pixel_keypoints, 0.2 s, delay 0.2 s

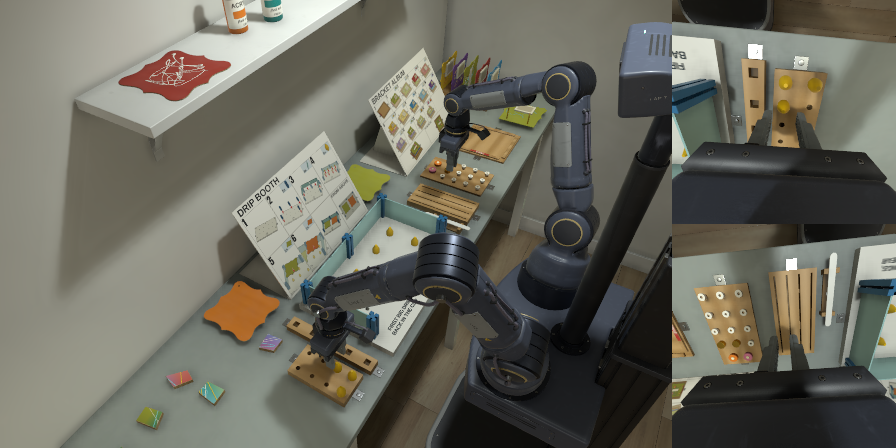R 357 -182 1552, 6 72 69, -55 60 -58, 16. L 0 310 1180, 6 72 69, -55 60 -57, 34. Base. Camera 1097, -6 -72 -69

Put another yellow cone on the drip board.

L496654505493710504505684504 B500500500
